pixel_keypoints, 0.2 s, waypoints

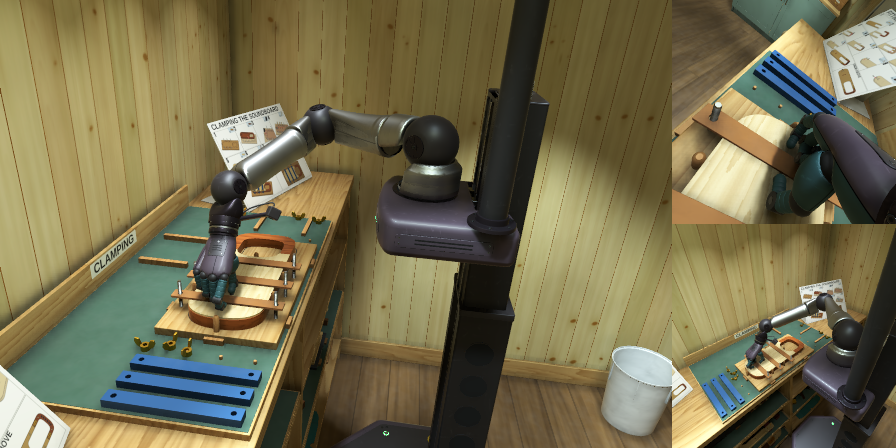R -225 161 1064, 0 91 42, -14 41 -90, 22, tips 17 21 106, 17 73 108, 6 44 73, -10 40 64, -21 39 57. Base. Camera 647, 5 -91 -41

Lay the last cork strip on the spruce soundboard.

R386538500394606503387625497t499500501i499500500m500500501r500500502l500500502
